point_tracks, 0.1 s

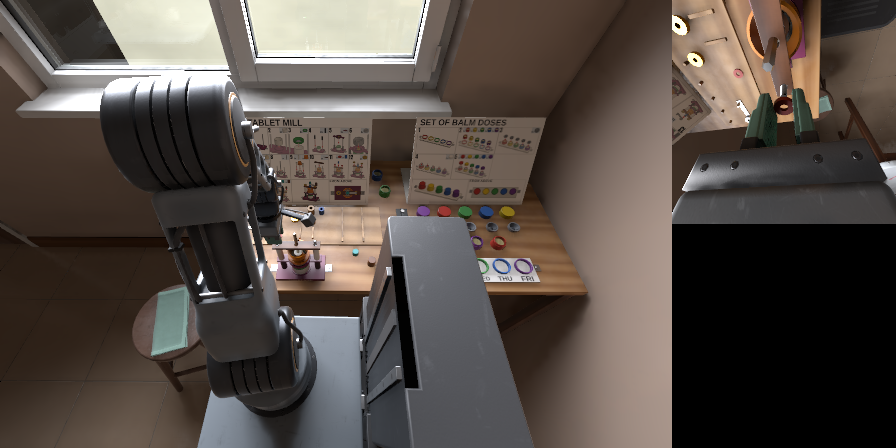R -160 29 748, 0 58 81, -1 81 -58, 21. Base. Head -89 54. Camera 1547, 0 -58 -81
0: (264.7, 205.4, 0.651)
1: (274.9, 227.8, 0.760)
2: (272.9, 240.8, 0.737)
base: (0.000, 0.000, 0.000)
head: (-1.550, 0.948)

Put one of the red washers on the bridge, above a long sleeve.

0: (264.9, 206.0, 0.652)
1: (274.8, 229.8, 0.759)
2: (273.3, 239.6, 0.741)
